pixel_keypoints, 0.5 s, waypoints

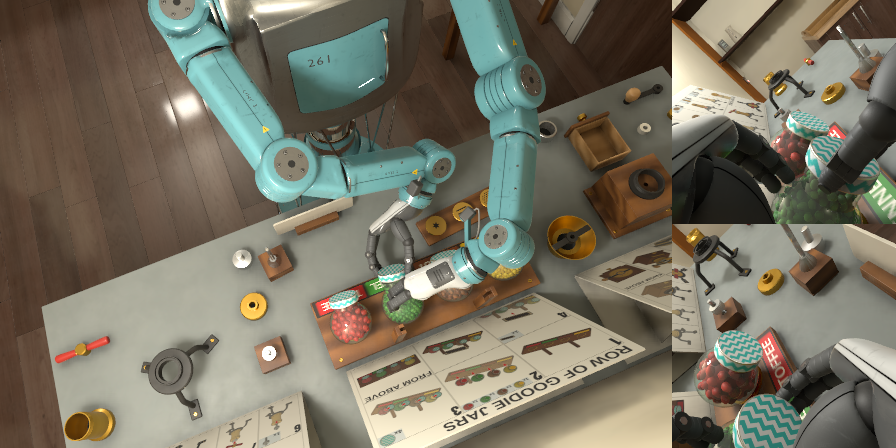R 112 88 948, 13 99 -2, -79 11 60, 49, tips 15 15 124, 21 80 125, 4 78 125. L 139 135 921, -18 44 88, 90 -29 33, 46, tips 14 -17 125, 21 -77 125, 4 -80 126. Base. Camera 1853, -6 -35 -94

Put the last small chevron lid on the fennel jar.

R545481508567569509543573500t502520497i499486498m501495499 L594571505583597501561611507t500498500i500502500m500503500 B500499500
